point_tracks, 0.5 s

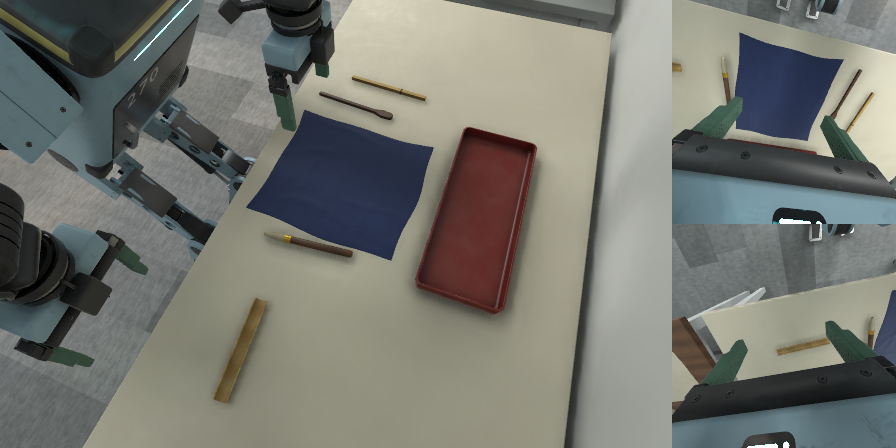R -277 106 501, 5 47 88, 33 -84 43, 110. L -45 -197 621, 4 48 87, 39 -81 43, 110. Base. Camera 1440, -4 -48 -87
0: (42.2, 274.4, 0.395)
1: (76.9, 361.7, 0.473)
2: (137.6, 262.8, 0.528)
10: (295.7, 21.4, 0.516)
11: (322.3, 66.0, 0.649)
12: (286.3, 123.8, 0.593)
base: (0.000, 0.000, 0.000)

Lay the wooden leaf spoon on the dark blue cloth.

0: (64.5, 306.8, 0.408)
1: (118.0, 383.5, 0.490)
2: (140.9, 278.9, 0.544)
10: (295.8, 21.4, 0.516)
11: (322.4, 66.0, 0.649)
12: (286.4, 123.9, 0.593)
